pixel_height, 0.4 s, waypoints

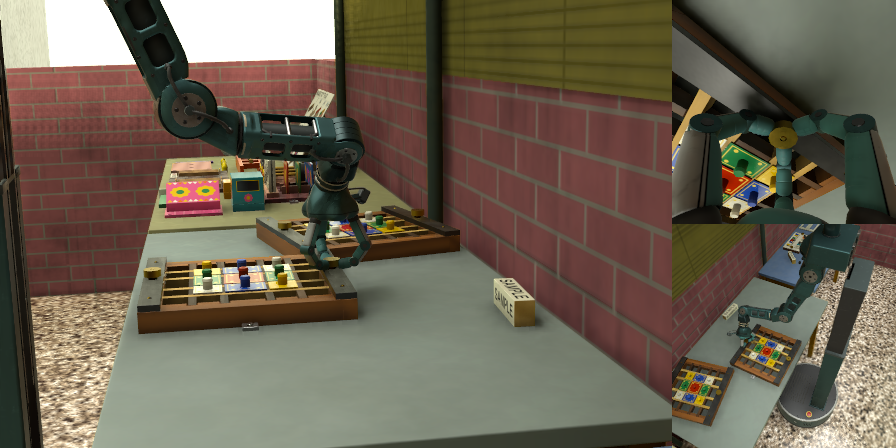R -19 394 1646, -1 100 -1, 33 -1 -94, 23, tips 0 -20 135, 17 10 135, -16 9 134. Base. Camera 438, -1 19 98, 100 3 0

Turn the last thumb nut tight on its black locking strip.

R331267045501552500485t500513493i484490489m514492490
